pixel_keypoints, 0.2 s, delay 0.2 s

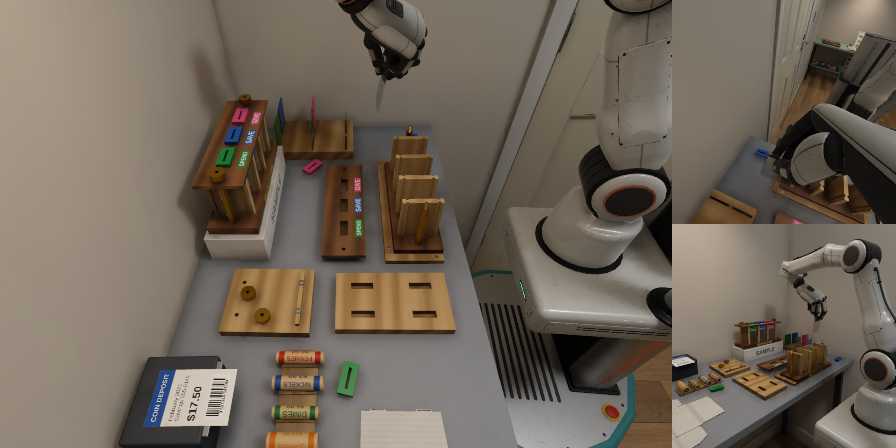R 107 -335 796, -4 33 94, 100 3 3, 0, tips 22 57 177, 34 76 178, 10 75 178, -14 59 81, -30 55 76. Base. Camera 620, -3 -68 -73

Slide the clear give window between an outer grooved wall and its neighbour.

R594223425578295437588294435t502525490i497490496m498488494r499500499l501500501 B500500500
